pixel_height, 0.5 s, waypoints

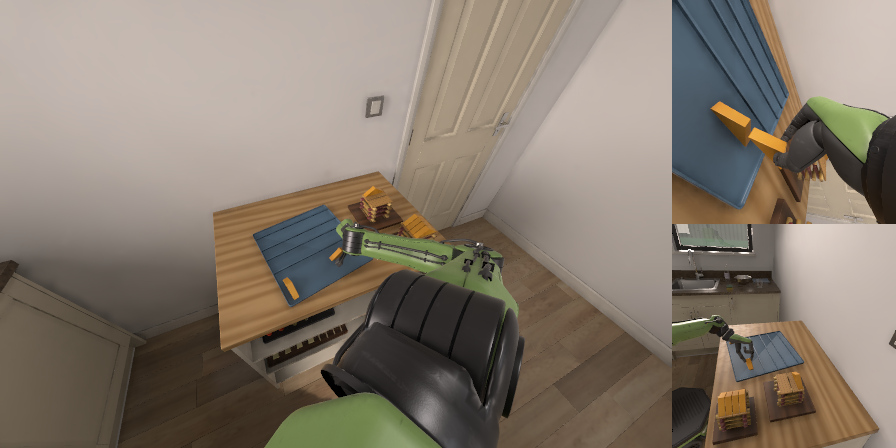R 65 645 544, 42 84 35, -56 -6 82, 7, tips 15 31 124, 15 61 125, 7 44 65, -10 41 58. Base. Head -52 46. Camera 732, 0 72 69, 100 0 0

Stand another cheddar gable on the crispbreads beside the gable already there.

R372195158525506510493t501507498i501494498m500500500r500500500 B500500500
